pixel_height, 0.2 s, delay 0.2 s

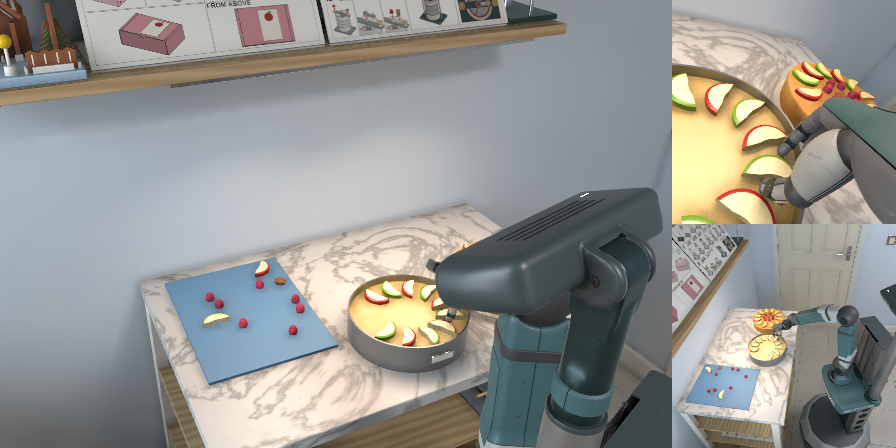R 252 832 1107, -26 96 8, 41 3 91, 18, tips 15 24 124, 15 70 126, 6 44 74. Base. Camera 894, 1 50 87, 100 -1 0

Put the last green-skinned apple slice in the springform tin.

R444299088500494499501t500500500i500499500m500500500 B500500500
